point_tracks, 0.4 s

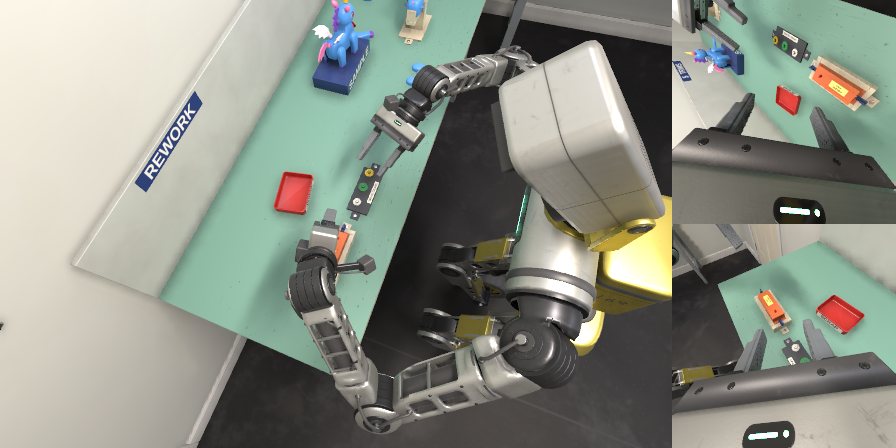R 83 -140 882, -56 75 34, -72 -65 24, 52. L -17 19 782, 10 -40 91, -17 90 41, 78. Base. Camera 958, -10 -39 -92
0: (403.5, 118.3, 0.841)
1: (382.7, 171.8, 0.873)
2: (359.5, 152.7, 0.890)
10: (318.5, 260.6, 0.672)
11: (322.8, 252.9, 0.802)
12: (330.3, 210.2, 0.762)
base: (0.000, 0.000, 0.000)

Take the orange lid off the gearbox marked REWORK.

0: (389.3, 133.7, 0.856)
1: (369.4, 184.0, 0.900)
2: (351.6, 168.7, 0.917)
10: (311.5, 257.5, 0.728)
11: (339.2, 252.0, 0.845)
12: (313.8, 219.1, 0.833)
